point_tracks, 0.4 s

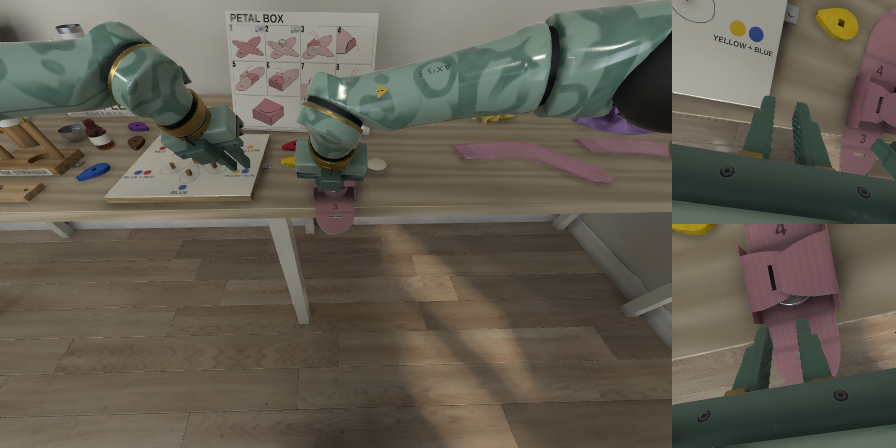R -13 -78 490, -6 26 97, 100 4 5, 24. L -191 -120 479, 19 25 95, 98 -15 -15, 18. Base. Head -1 48. Camera 378, 0 -67 -75
0: (331.0, 152.1, 0.374)
1: (317.4, 183.6, 0.489)
2: (339.4, 184.6, 0.491)
10: (191.7, 122.3, 0.365)
11: (246.2, 159.9, 0.476)
12: (228.3, 163.6, 0.481)
base: (0.000, 0.000, 0.000)
head: (-0.019, 0.842)

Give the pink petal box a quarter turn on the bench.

0: (301.2, 162.5, 0.389)
1: (302.1, 193.4, 0.505)
2: (323.3, 191.9, 0.503)
10: (191.7, 122.1, 0.365)
11: (246.1, 159.8, 0.476)
12: (228.3, 163.4, 0.482)
head: (-0.017, 0.841)
